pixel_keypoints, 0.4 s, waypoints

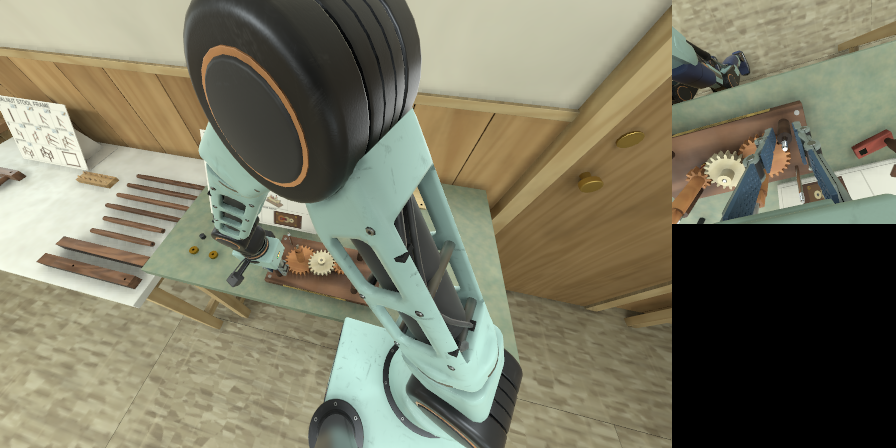R -176 132 669, 4 45 89, -97 -19 14, 32. Base. Camera 692, 0 -57 -82

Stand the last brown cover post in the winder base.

R426539468
